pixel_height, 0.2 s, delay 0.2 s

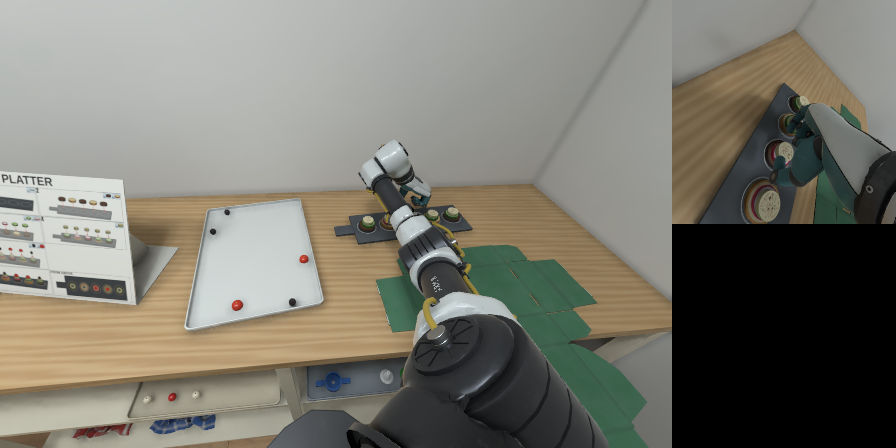R 256 527 674, -1 100 0, 98 1 22, 25, tips 16 19 107, 16 75 108, 6 43 74, -10 40 66, -22 39 59. Base. Head -46 40. Camera 586, 2 67 74, 100 -2 0

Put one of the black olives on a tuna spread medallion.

R408206060500500499501t500500500i500500500m500500500r500500500l501500499 B548541588
